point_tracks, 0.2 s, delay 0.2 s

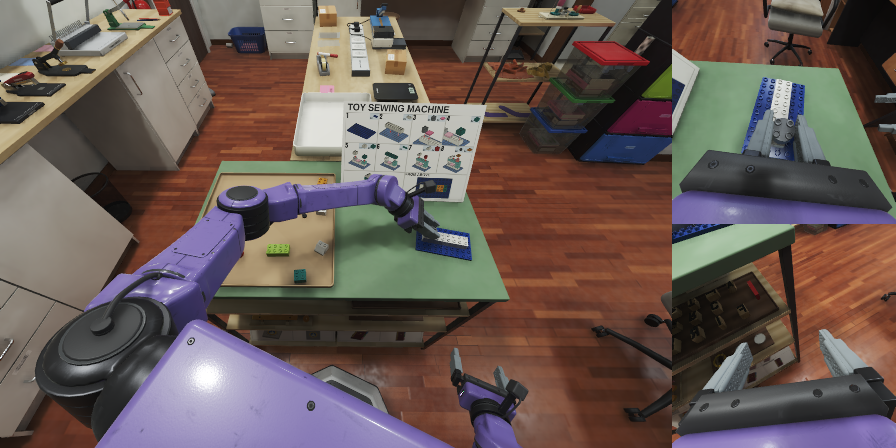R 351 351 627, 32 -27 91, 92 31 -23, 94. L 280 16 720, 78 49 38, -21 79 -58, 30. Base. Head 23 54. Camera 1432, 0 -59 -81
0: (486.2, 408.5, 0.518)
1: (451.9, 353.4, 0.640)
2: (499.8, 373.7, 0.614)
10: (404.2, 207.2, 0.674)
11: (432.5, 235.9, 0.705)
12: (432.4, 221.8, 0.734)
base: (0.000, 0.000, 0.000)
head: (0.401, 0.938)

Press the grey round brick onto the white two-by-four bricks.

10: (404.2, 205.9, 0.683)
11: (432.0, 233.4, 0.717)
12: (432.2, 222.4, 0.740)
